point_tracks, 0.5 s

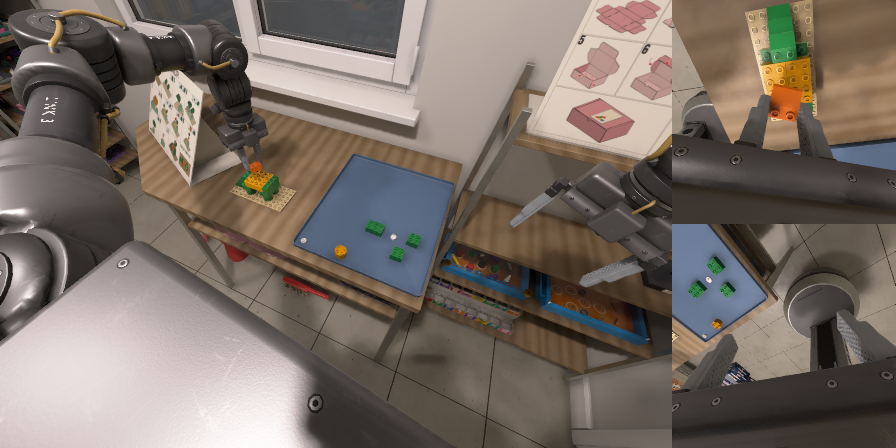R 325 35 402, -21 55 81, 64 71 -31, 110. L -235 -176 760, 0 62 79, 74 -53 41, 30. Camera 626, 0 -61 -79
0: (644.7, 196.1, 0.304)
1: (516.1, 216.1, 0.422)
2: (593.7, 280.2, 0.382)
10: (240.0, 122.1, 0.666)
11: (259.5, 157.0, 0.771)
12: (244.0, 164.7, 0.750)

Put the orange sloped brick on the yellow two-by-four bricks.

0: (644.6, 196.0, 0.305)
1: (516.1, 216.1, 0.422)
2: (593.7, 280.1, 0.382)
10: (239.0, 128.0, 0.691)
11: (252.9, 162.5, 0.792)
12: (248.4, 166.8, 0.780)
